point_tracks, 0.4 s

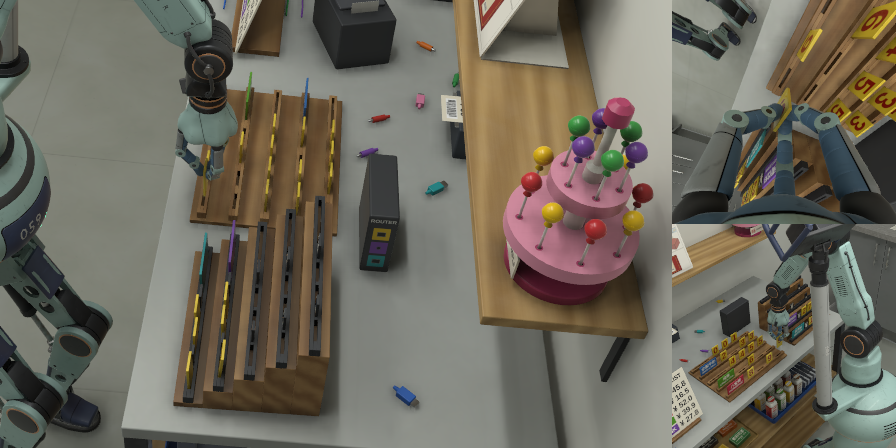R -217 -92 1691, -10 67 74, 99 9 5, 0, tips 0 -9 146, 5 4 146, -5 4 146. Base. Camera 2132, 11 -67 -73
0: (206.8, 115.2, 1.603)
1: (200.3, 167.7, 1.691)
2: (212.2, 168.9, 1.692)
3: (0.000, -0.009, 0.146)
4: (0.005, 0.004, 0.146)
5: (-0.005, 0.004, 0.146)
base: (0.000, 0.000, 0.000)

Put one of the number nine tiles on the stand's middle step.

0: (201.0, 136.0, 1.516)
1: (183.4, 189.4, 1.603)
2: (217.5, 192.6, 1.606)
3: (0.000, 0.018, 0.128)
4: (-0.024, -0.015, 0.117)
5: (0.026, -0.016, 0.116)
